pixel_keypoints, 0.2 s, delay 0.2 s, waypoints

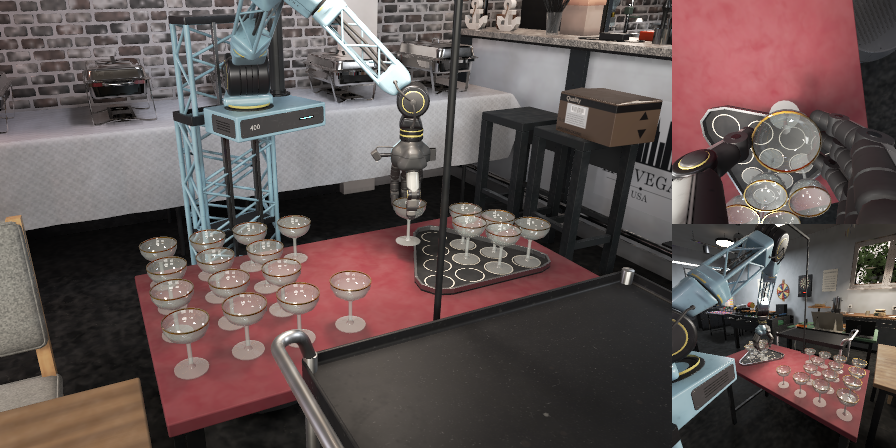R 193 -54 1491, 1 92 39, -3 -39 92, 79, tips 0 -48 176, 30 42 179, 0 54 179, -30 46 178. Base. Camera 689, -1 -92 -39

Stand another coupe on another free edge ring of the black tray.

R598402520600474524590457514t500508499i500498500m500494500r500496500 B500500500
